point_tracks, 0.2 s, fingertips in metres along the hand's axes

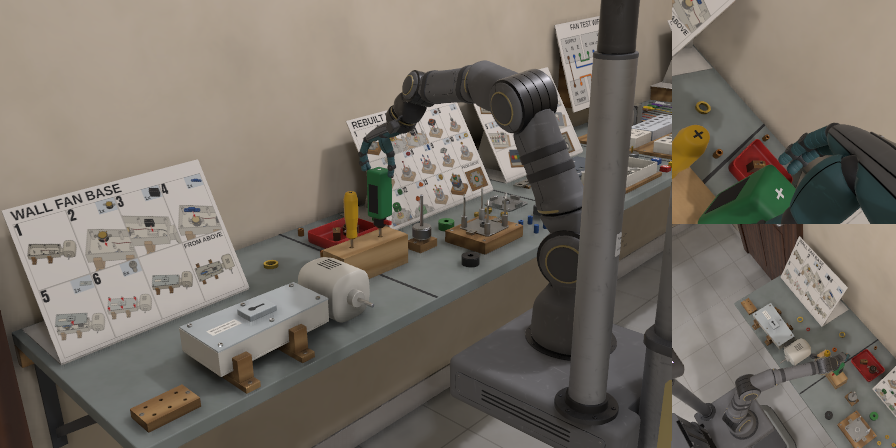R 90 -119 1610, 2 93 38, -71 -25 66, 59, tips 12 3 104, 17 75 105, 4 75 106. Base. Camera 703, -5 -93 -36
0: (376.8, 113.9, 1.565)
1: (390.6, 172.1, 1.584)
2: (363.2, 164.5, 1.637)
3 thumb: (0.012, 0.003, 0.104)
4 index: (0.017, 0.075, 0.105)
5 middle: (0.004, 0.075, 0.106)
base: (0.000, 0.000, 0.000)

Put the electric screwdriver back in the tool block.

0: (387.6, 96.2, 1.521)
1: (406.0, 157.2, 1.532)
2: (369.8, 148.4, 1.599)
3 thumb: (0.012, -0.011, 0.103)
4 index: (0.017, 0.088, 0.104)
5 middle: (0.004, 0.090, 0.106)
